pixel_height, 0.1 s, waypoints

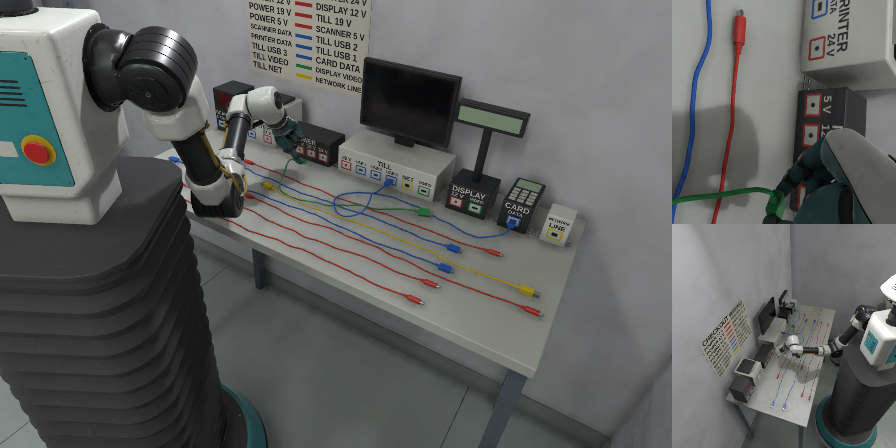R -91 635 1188, 55 83 -9, -21 24 95, 8, tips 16 31 124, 15 63 125, 7 45 64, -10 42 57, -22 42 51. Base. Camera 695, 2 59 81, 100 -3 0

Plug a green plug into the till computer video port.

R305157066510475499492t500507498i501493498m500500500r500500500l501499501 B500500500
